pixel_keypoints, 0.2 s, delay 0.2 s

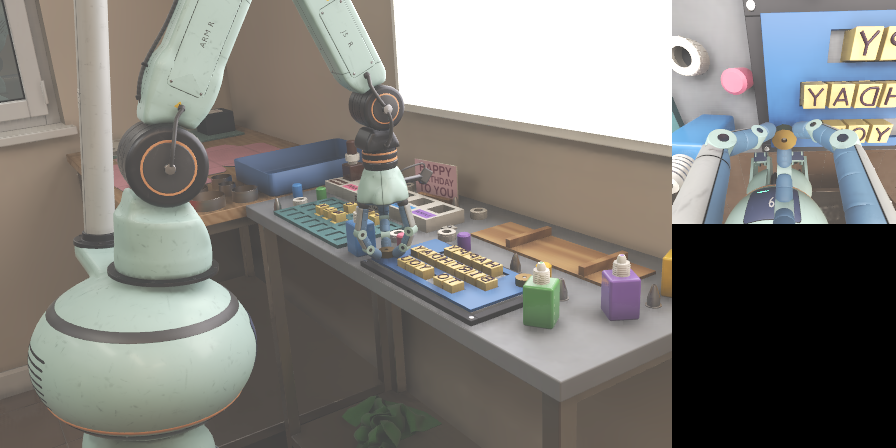R 89 44 1245, 9 95 31, -4 32 -95, 23, tips 0 -19 146, 17 9 145, -16 10 146. Base. Camera 471, -9 -95 -31

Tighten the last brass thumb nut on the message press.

R544436500556530493541539507t500499500i501500500m499500500 B500500500
